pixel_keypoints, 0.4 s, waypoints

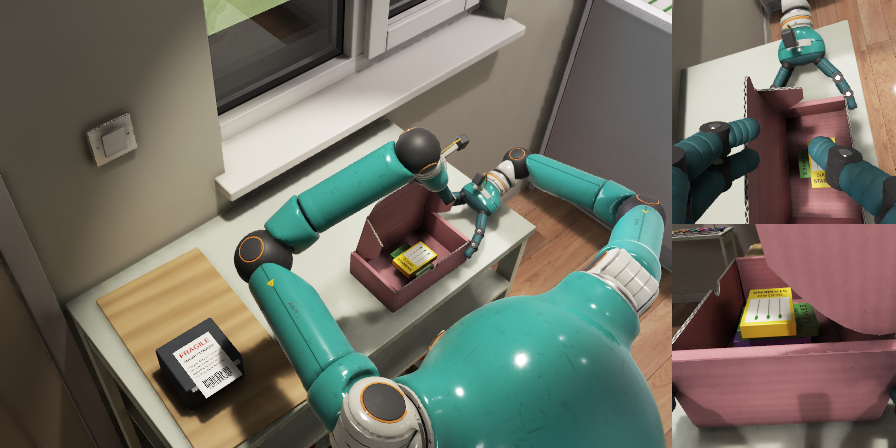R 237 15 1591, -74 65 -19, -64 -58 50, 126, tips 0 -76 144, 12 75 145, -12 74 146. L 186 -83 1368, 25 13 96, 50 83 -24, 32, tips 0 25 146, 12 -24 147, -12 -24 147. Base. Camera 1242, 2 -66 -75

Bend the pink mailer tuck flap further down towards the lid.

R645457500630537501584482499t500523506i500484505m500478506 L574404512596431511578401510t500500500i500500500m500500500
